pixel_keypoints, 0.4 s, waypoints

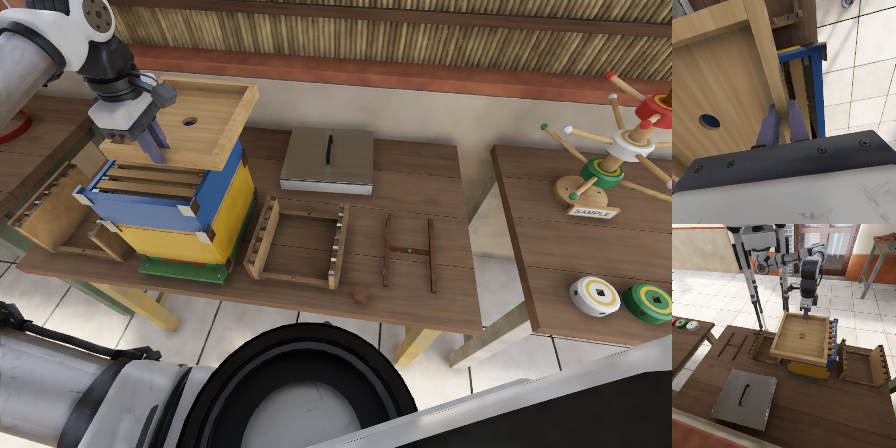R -320 -129 546, 0 57 82, -13 81 -57, 14. Base. Head -15 54. Camera 709, 0 -58 -81

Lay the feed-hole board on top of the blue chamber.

R266302489311390483306401497 B500500500
